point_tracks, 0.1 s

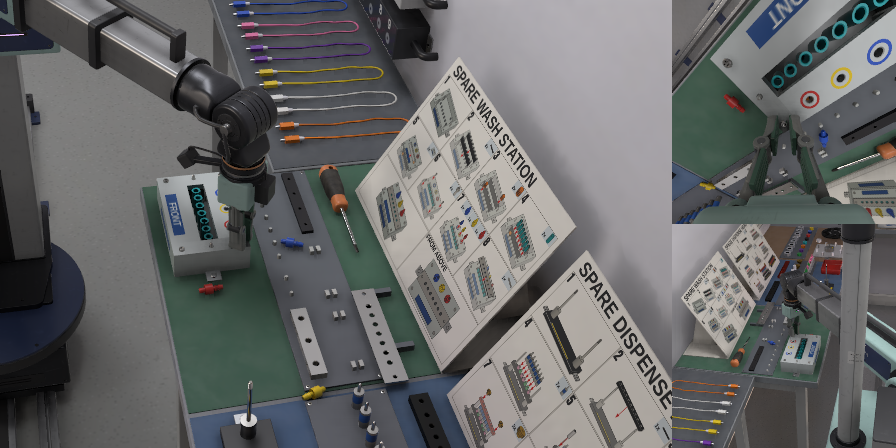R -148 18 1585, -9 74 66, 35 -60 72, 14. Base. Camera 1137, 9 -74 -66
0: (242.0, 175.0, 1.506)
1: (235.3, 241.3, 1.573)
2: (244.3, 228.3, 1.597)
base: (0.000, 0.000, 0.000)

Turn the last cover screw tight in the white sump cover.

0: (241.9, 174.8, 1.506)
1: (237.4, 241.7, 1.573)
2: (242.0, 227.5, 1.598)
